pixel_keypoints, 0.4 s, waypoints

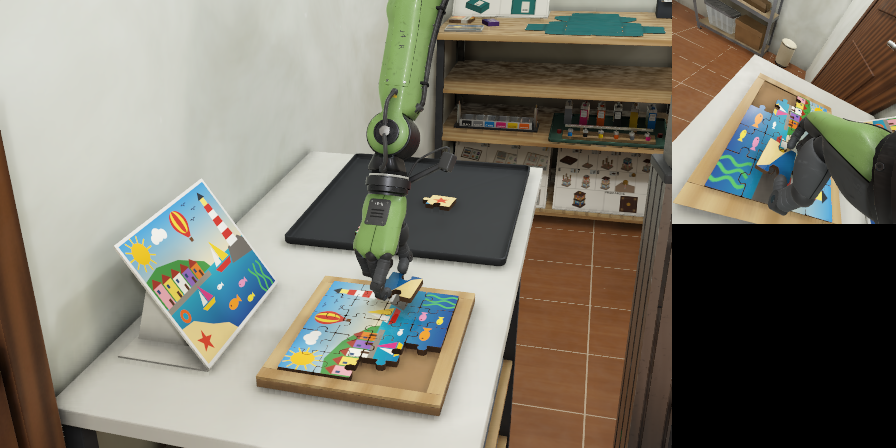R 88 92 1194, 19 83 52, -44 54 -71, 28, tips 16 18 107, 16 76 108, 7 45 62, -10 43 56. Base. Camera 623, -3 -91 -40

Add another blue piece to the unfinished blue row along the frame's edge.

R545489501562581496554600505t500508498i501490497m500500500r500500500 B500500597
